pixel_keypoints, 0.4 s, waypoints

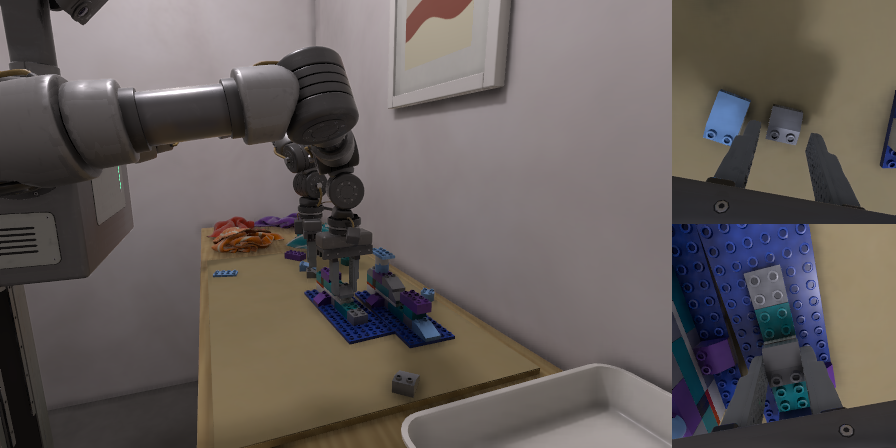R 17 135 781, 0 98 20, -92 8 -39, 31. L -67 99 1006, 0 98 20, 16 20 -97, 43. Base. Camera 361, -1 -98 -20

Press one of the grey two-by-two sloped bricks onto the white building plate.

R507513505512593497503595512 L474488500 B500500500
